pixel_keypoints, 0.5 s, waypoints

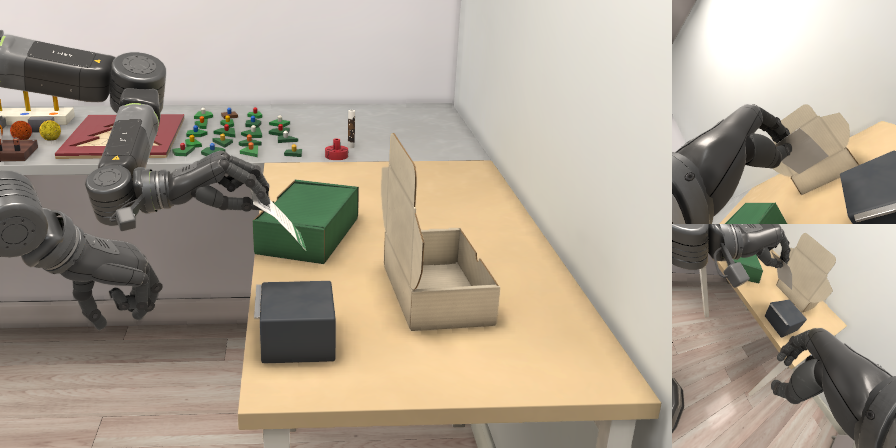R -276 112 992, -5 82 56, 82 -29 50, 31, tips 14 24 124, 23 70 125, 6 70 125, -10 40 66, -22 39 60. L -118 -33 1206, 84 45 30, -53 80 28, 0, tips 15 -45 123, 23 -55 124, 6 -54 124, -10 -43 56, -22 -42 51. Base. Camera 1455, 1 -92 -40

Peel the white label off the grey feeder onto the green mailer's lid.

R273514501262641500303619502t500500500i500500500m500500500r500500500l500500500 L353411501420474501426458501t503475487i498511496m499509496l500500500 B539633563
